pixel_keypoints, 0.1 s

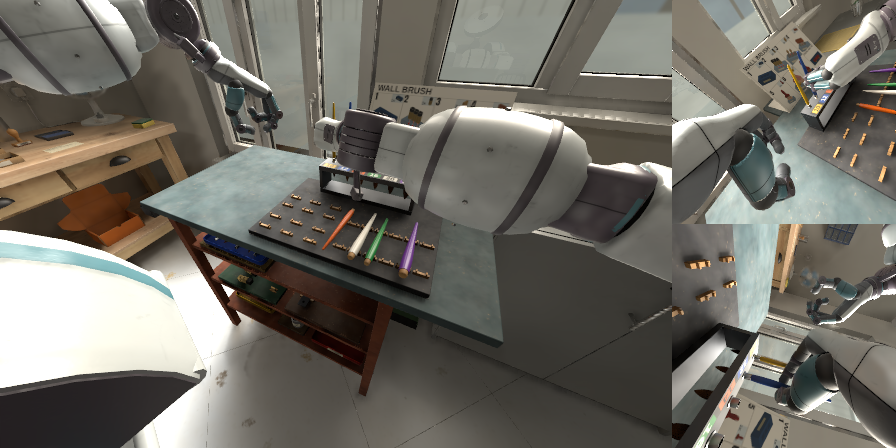R 32 -225 591, 42 -32 85, -88 -36 30, 0, tips 21 44 153, 24 72 154, 9 55 83. L -206 -246 604, 0 77 64, -83 35 -43, 9, tips 24 -37 133, 27 -78 135, 9 -54 93. Camera 387, 0 -77 -64

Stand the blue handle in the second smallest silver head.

R491372503t500499500i500500500m500500500 L412285500416364497429362503t500500500i500500500m500500500
